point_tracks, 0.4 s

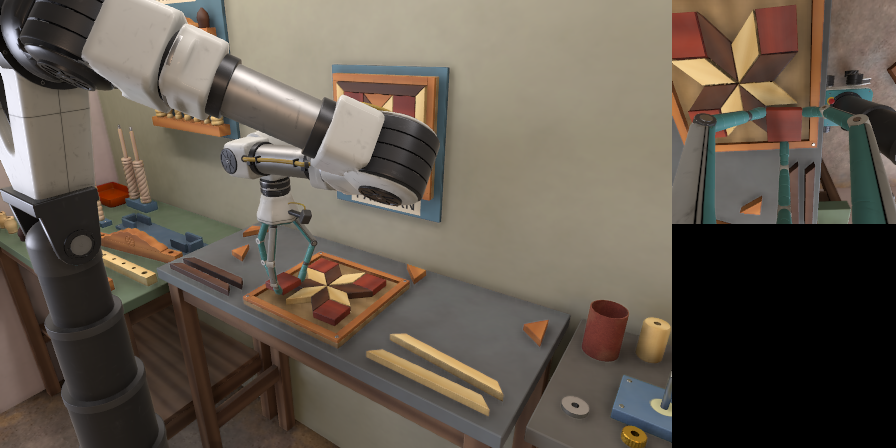R -112 122 1011, 4 92 40, -95 16 -28, 59, tips 0 -36 199, 32 18 199, -31 18 199. Base. Camera 563, -4 -92 -40
0: (278.5, 228.9, 0.963)
1: (301.0, 275.8, 1.022)
2: (265.1, 282.9, 1.000)
3: (0.000, -0.036, 0.199)
4: (0.032, 0.018, 0.199)
5: (-0.031, 0.018, 0.199)
base: (0.000, 0.000, 0.000)

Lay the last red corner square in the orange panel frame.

0: (276.9, 229.6, 0.965)
1: (295.8, 276.7, 1.024)
2: (267.1, 283.1, 1.003)
3: (0.000, -0.030, 0.198)
4: (0.025, 0.012, 0.198)
5: (-0.026, 0.015, 0.198)
